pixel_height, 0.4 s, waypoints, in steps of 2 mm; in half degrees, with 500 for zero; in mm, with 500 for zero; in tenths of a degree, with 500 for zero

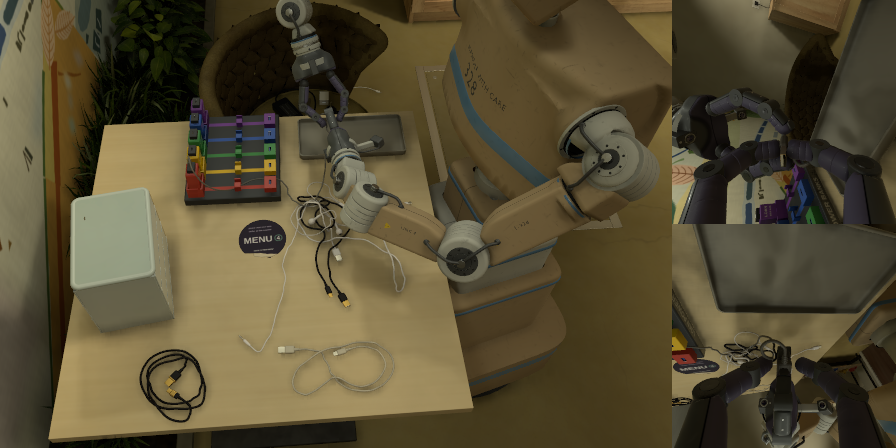R 0 1008 987, 33 76 -56, 94 -22 24, 23, tips 0 -20 146, 0 19 147. L 2 1012 985, -20 22 95, 26 95 -17, 2, tips 0 10 130, 0 -9 131. Base. Camera 1124, 1 82 57, 100 -1 0

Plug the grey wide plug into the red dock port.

R330118057495501499490t500505500i500494500 L330119056500500500498t500478482i500534468 B500500500
